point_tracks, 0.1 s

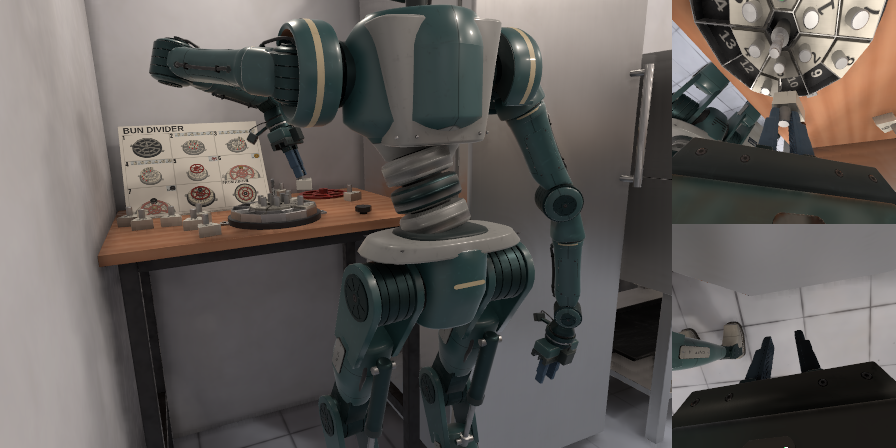R 563 408 1210, -7 90 43, 90 -13 41, 30. L -96 -138 1204, 39 92 9, 29 -22 93, 15. Base. Camera 1131, -4 -97 -22
0: (556.7, 339.5, 1.159)
1: (537.6, 377.2, 1.200)
2: (550.9, 372.2, 1.221)
10: (281.3, 129.5, 1.193)
11: (301.5, 170.7, 1.220)
12: (296.7, 172.1, 1.188)
base: (0.000, 0.000, 0.000)

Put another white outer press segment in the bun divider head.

0: (556.7, 339.4, 1.159)
1: (537.6, 377.1, 1.200)
2: (550.9, 372.1, 1.220)
10: (283.9, 138.7, 1.202)
11: (303.6, 179.4, 1.229)
12: (300.1, 180.8, 1.202)
